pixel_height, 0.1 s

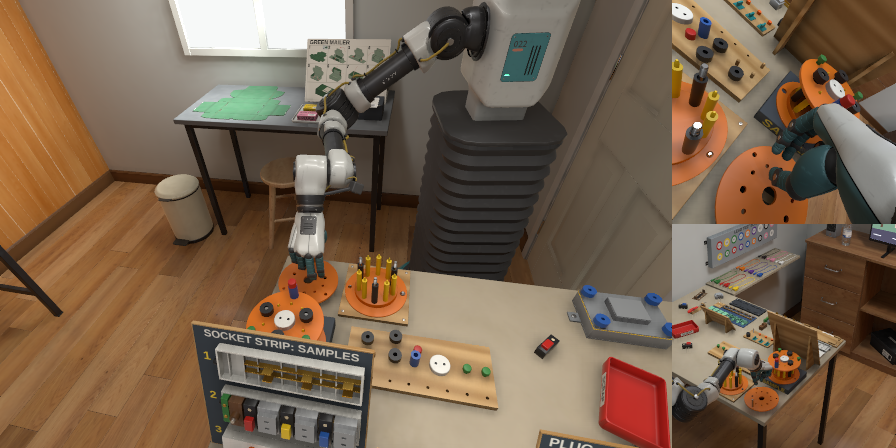R -62 595 536, 1 100 0, -9 0 -100, 14, tips 15 32 124, 24 61 126, 7 62 126, -10 41 66, -22 39 60. Base. Camera 685, -2 65 76, 100 4 0

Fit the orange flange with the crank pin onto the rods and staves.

R309275071500518501500t500500500m500500500r500499501l500500500 B500500500
